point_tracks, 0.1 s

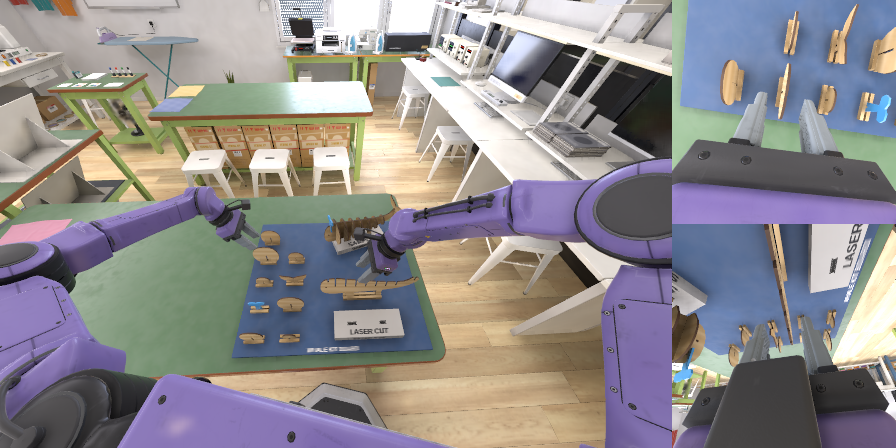R 78 138 650, -43 61 66, 4 75 -66, 40. L -284 57 767, 44 58 69, 3 75 -66, 40. Base. Camera 761, 0 -66 -75
0: (385.9, 248.5, 0.571)
1: (360.6, 261.7, 0.670)
2: (363.2, 280.2, 0.630)
10: (224.8, 218.9, 0.684)
11: (250.2, 246.8, 0.747)
12: (253.8, 232.7, 0.786)
base: (0.000, 0.000, 0.000)

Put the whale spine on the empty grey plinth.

0: (385.8, 249.2, 0.573)
1: (360.8, 262.1, 0.673)
2: (363.2, 280.6, 0.633)
10: (225.0, 218.9, 0.684)
11: (250.3, 246.9, 0.747)
12: (254.0, 232.8, 0.786)
